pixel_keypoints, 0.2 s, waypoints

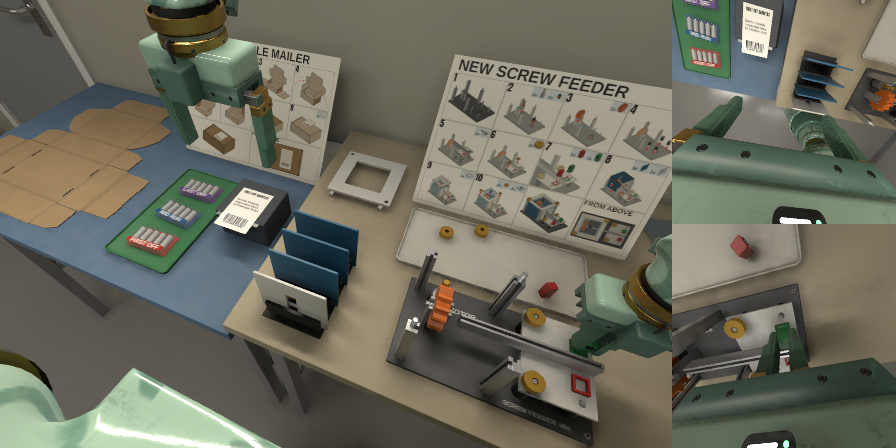R 356 167 458, -1 64 76, 92 30 -24, 13. L -138 -101 412, 0 65 76, 92 30 -25, 110. Base. Camera 1383, 0 -65 -76

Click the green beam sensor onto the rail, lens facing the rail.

R813619504741673500757681507 L360228500435398500350362500
